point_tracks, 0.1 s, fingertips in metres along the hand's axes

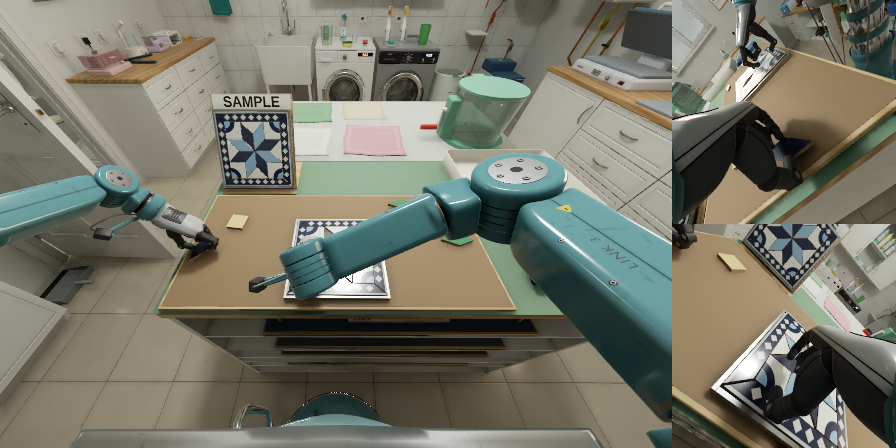R -57 109 526, -2 66 75, -2 -75 66, 31, tips 16 16 108, 16 79 108, 6 44 66. L -356 66 596, -1 66 75, -100 -2 1, 17, tips 17 -24 106, 17 -69 107, 7 -44 70. Base. Head 0 49. Camera 509, 0 -66 -75
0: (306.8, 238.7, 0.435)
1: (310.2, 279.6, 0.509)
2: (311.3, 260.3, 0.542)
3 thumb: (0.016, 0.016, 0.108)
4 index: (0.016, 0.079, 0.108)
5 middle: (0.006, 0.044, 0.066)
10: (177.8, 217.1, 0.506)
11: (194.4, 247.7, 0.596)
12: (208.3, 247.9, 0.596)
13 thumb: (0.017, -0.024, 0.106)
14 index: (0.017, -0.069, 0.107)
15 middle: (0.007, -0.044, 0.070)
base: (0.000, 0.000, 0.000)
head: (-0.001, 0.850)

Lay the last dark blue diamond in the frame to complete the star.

0: (318.6, 236.5, 0.429)
1: (320.3, 278.3, 0.502)
2: (320.8, 258.9, 0.535)
5 middle: (0.006, 0.044, 0.072)
10: (176.0, 212.8, 0.496)
11: (196.0, 244.6, 0.586)
12: (204.5, 244.7, 0.586)
13 thumb: (0.017, -0.032, 0.104)
14 index: (0.018, -0.061, 0.105)
15 middle: (0.007, -0.044, 0.067)
head: (-0.004, 0.850)
